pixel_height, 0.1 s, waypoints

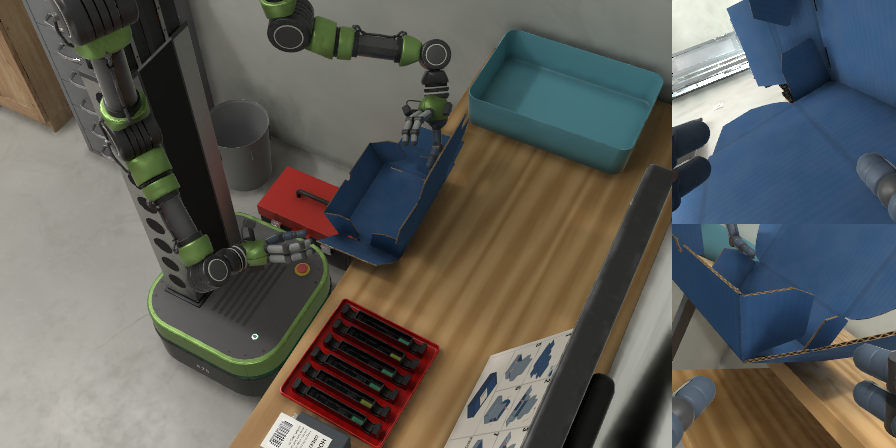R -149 1480 1048, 97 2 25, 22 -57 -79, 79, tips 0 -49 145, 12 47 146, -12 47 146. L 126 1393 1230, -33 22 -92, 48 88 4, 84, tips 0 51 145, 12 -50 146, -12 -50 147. Base. Camera 1522, -4 80 59, 100 5 0

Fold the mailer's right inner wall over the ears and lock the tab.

R311246034497500508501t500500500i500500500m500500500 L420151127500500499502t500502500i500500500m500499500 B500500500
